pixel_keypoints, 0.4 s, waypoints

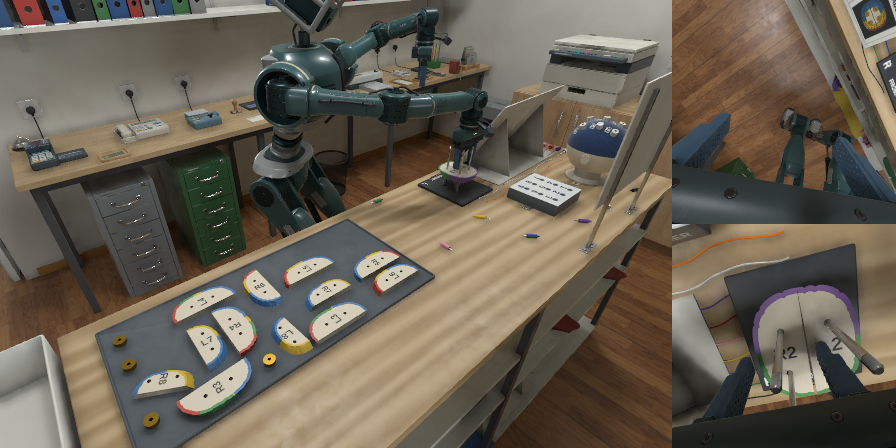R 429 -208 1284, 2 83 55, -78 36 -51, 66. L 327 -556 1464, 2 83 56, -12 55 -82, 110. Base. Camera 642, -2 -83 -56

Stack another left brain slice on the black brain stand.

R621352464623401467606411465 L587232500 B500500500
